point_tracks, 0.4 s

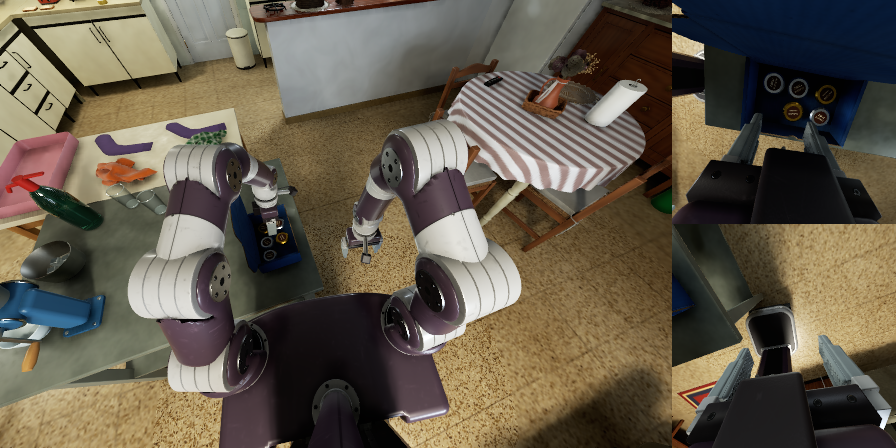R 81 88 754, 0 53 85, 99 -14 9, 94. L -234 1 797, -14 60 79, -35 -78 52, 60. Base. Camera 856, 0 -53 -85
0: (362.8, 231.3, 0.653)
1: (342.4, 251.9, 0.749)
2: (375.4, 246.6, 0.760)
10: (265.9, 200.3, 0.702)
11: (267.2, 214.7, 0.818)
12: (271.6, 232.1, 0.776)
base: (0.000, 0.000, 0.000)

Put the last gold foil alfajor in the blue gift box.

0: (362.8, 231.4, 0.653)
1: (342.4, 251.9, 0.749)
2: (375.4, 246.6, 0.759)
10: (260.4, 213.3, 0.615)
11: (263.0, 229.6, 0.728)
12: (267.6, 249.4, 0.682)
